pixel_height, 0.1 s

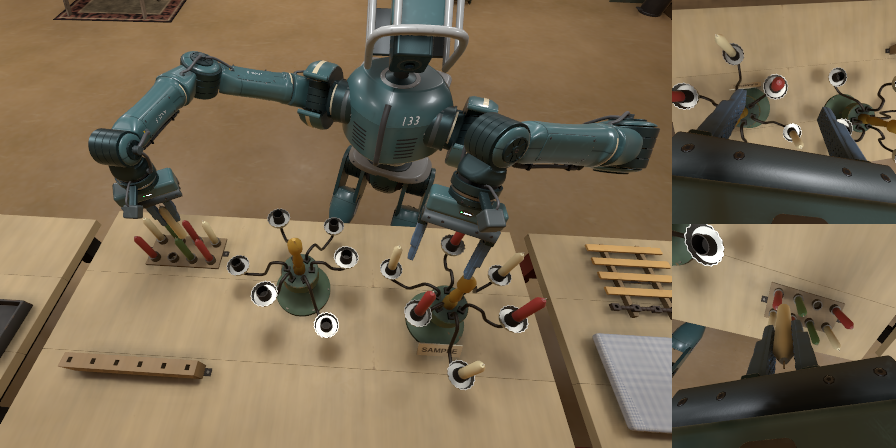R -375 583 407, 0 100 0, -90 0 -43, 19. L 182 464 239, -16 91 -39, -93 -1 36, 85. Base. Camera 846, 1 83 56, 100 -1 0

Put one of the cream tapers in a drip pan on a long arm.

R192222267500483500481 L440260383 B500500500
